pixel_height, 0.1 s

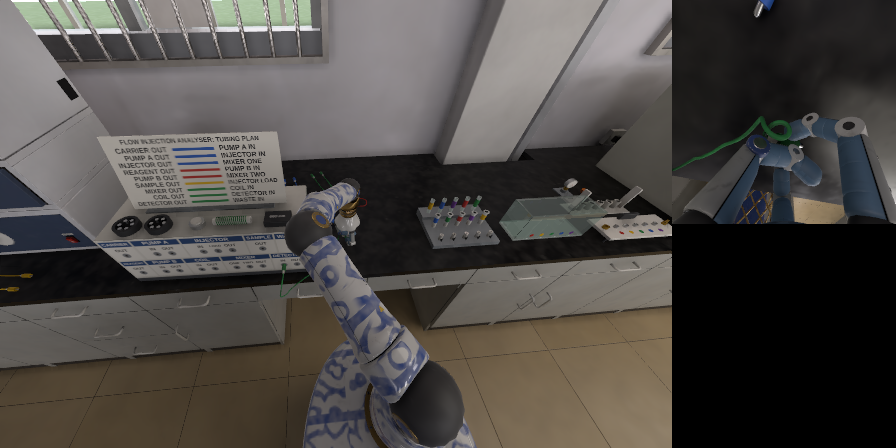R 42 733 599, 0 100 0, 99 0 -12, 18, tips 0 27 99, 12 3 128, -11 3 127. Base. Head -5 47. Camera 749, 0 73 68, 100 0 0

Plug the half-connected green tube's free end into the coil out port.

R354239019499488499485t500500500i484500489m516499489 B500500500
